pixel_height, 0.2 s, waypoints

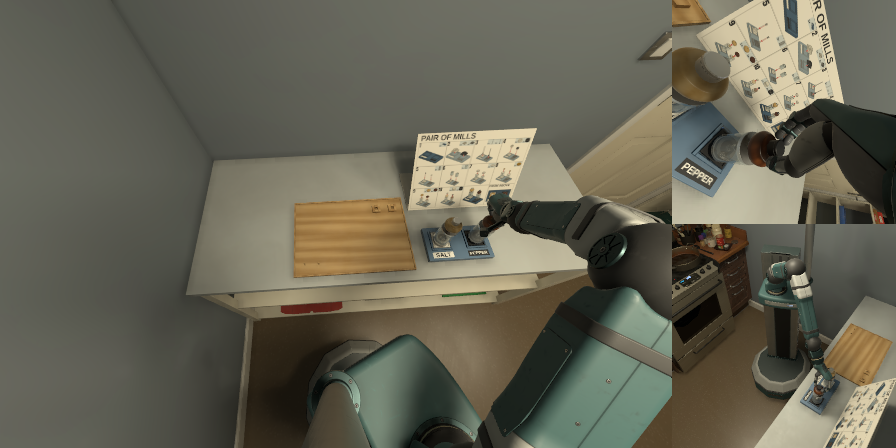R 515 704 398, 41 91 -1, 1 1 100, 29, tips 15 24 124, 24 68 125, 6 68 125. Base. Head 62 62. Camera 885, 0 88 47, 100 0 0

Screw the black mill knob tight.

R495217181500500500499t500500500i500500500m500499500 B500500500
